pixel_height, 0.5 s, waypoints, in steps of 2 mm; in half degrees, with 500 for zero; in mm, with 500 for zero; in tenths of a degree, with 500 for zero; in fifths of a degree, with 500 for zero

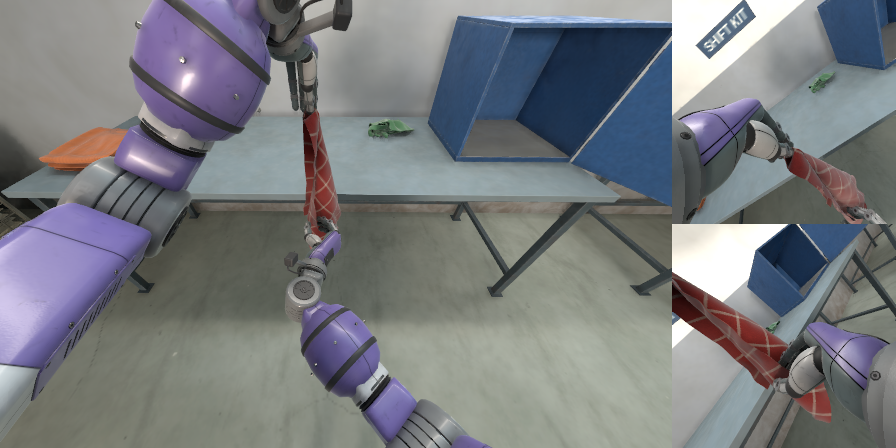R -58 427 430, -43 12 89, 90 0 44, 16, tips 15 31 124, 21 62 125, 4 62 125, -13 63 121. L -52 144 470, 1 98 21, -5 21 -98, 0, tips 16 -44 125, 22 -54 127, 4 -46 123, -13 -47 122. Base. Head 0 45. Camera 1306, 0 71 71, 100 0 0

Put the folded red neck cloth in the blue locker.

R313222440499513500501t500500500i500500500m500500499 L308104581498500500500t505456472i496531484m501508496r500500500 B500500500
